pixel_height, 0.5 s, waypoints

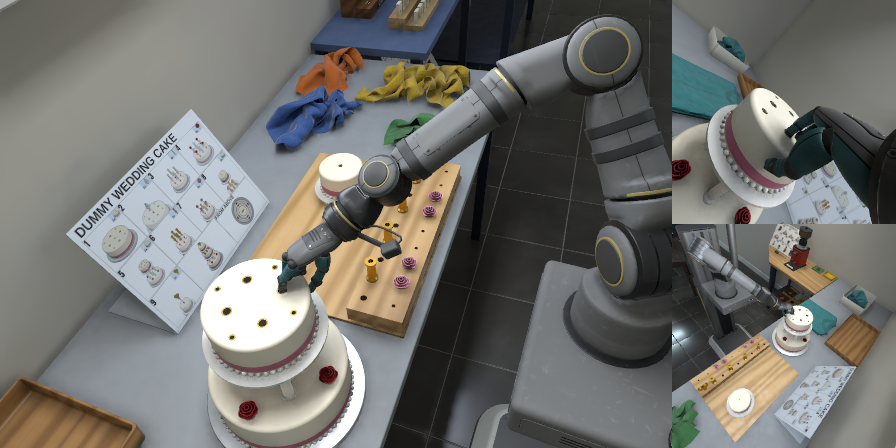R -131 637 499, -31 94 -12, -87 -34 -37, 17, tips 13 19 104, 13 61 105, 6 38 53. Base. Camera 902, -8 71 70, 99 11 0

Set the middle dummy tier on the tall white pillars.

R298289261499499501485t502518496i502483495m500500500 B500500500
